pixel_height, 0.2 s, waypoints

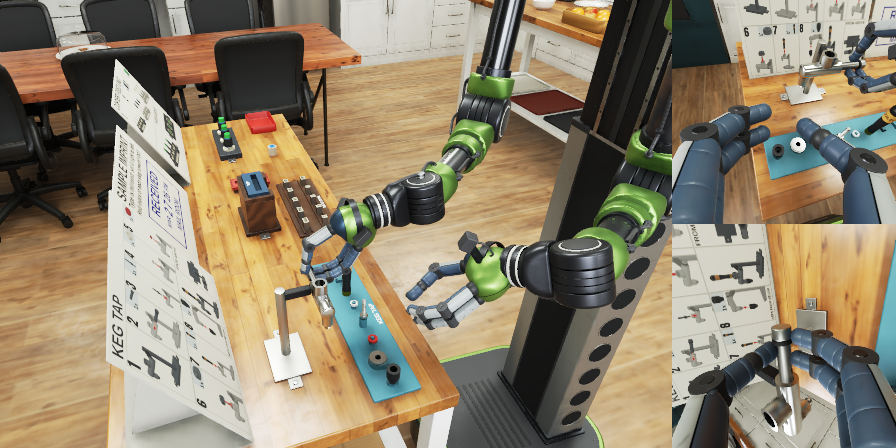R -49 580 682, -66 73 -19, 69 69 22, 10, tips 0 -14 145, 12 15 147, -12 12 146. L 119 536 550, -85 53 -1, -1 0 100, 23, tips 0 21 146, 12 -20 146, -12 -20 146. Base. Camera 735, -1 57 82, 100 1 0

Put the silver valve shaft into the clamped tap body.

R313271154497501514490t500511496i500490497m500491497 L417302199500500499501t500500500i500500500m500500500 B500500500
